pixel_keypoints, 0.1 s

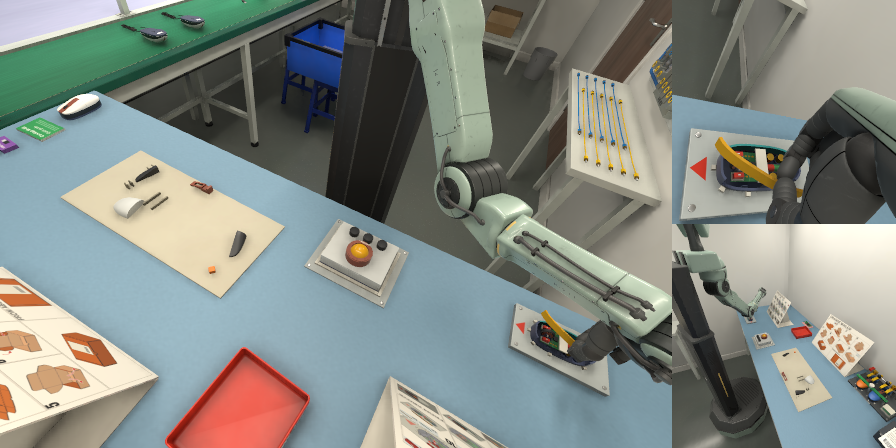R 439 221 566, -15 62 77, 85 -32 42, 0, tips 22 46 129, 25 63 131, 8 54 78, -14 51 69. Base. Camera 621, 11 -64 -76

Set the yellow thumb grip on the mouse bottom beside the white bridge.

R807646519746690513751676520t501505498i501496497m500500500r500500501 B500500500
